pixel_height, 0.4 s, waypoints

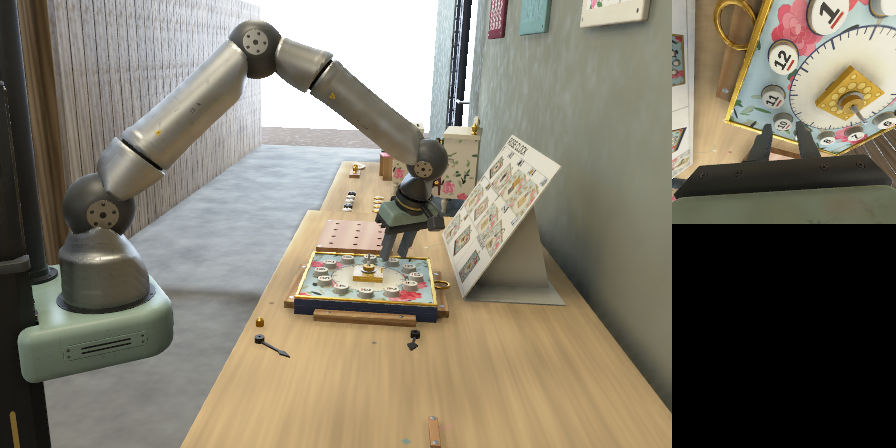R 128 394 1173, -19 92 36, -87 1 -49, 33. Base. Camera 453, 1 28 96, 100 -3 0

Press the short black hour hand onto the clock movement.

R398256071499445476500 B500500500
